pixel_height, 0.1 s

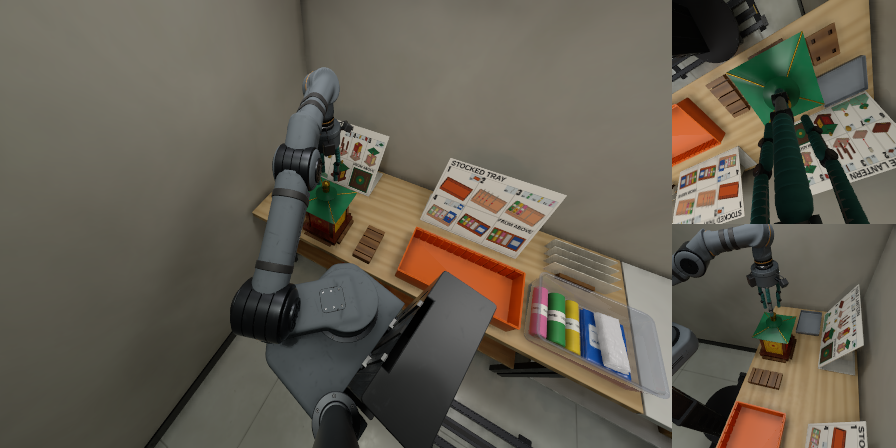R -37 570 593, 0 100 1, -97 0 23, 57. Camera 883, 0 83 56, 100 0 0

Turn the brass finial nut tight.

R324167351500500500523
